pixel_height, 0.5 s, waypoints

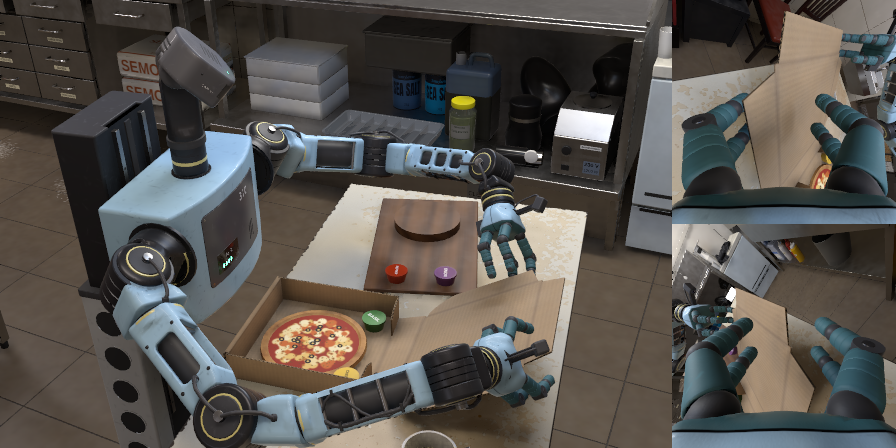R 245 799 922, 60 46 65, 27 65 -71, 64, tips 19 -40 131, 19 40 131, -19 40 131, -19 -40 131. L 273 825 1179, 4 53 -85, -59 -67 -45, 65, tips 19 40 131, 19 -41 131, -19 -40 131, -19 40 131. Base. Camera 961, -3 51 86, 100 5 0

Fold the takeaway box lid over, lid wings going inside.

R485368137500503512500t500500500i500499500m500500500r500500500 L510273137500500500499t500500500i500502500m500500500r500500500 B500500500
